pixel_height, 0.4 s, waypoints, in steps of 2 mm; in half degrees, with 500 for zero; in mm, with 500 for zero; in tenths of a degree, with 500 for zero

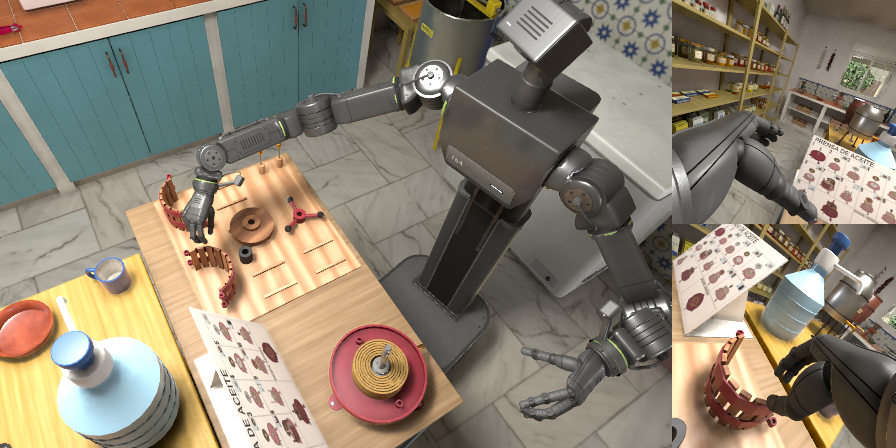R -270 1003 669, 5 97 -24, -37 -21 -91, 22, tips 13 22 104, 20 56 105, 5 57 105, -8 33 55, -18 33 50. L 363 742 236, -85 49 20, 29 12 95, 81, tips 13 10 103, 18 -89 104, 3 -89 105, -11 -90 102, -24 -88 86. Base. Camera 1960, 5 81 58, 100 -6 0

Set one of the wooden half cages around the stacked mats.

R217249450500500500499t500500500i500500500m500499499r500500500l500500499 L526377608 B500500500
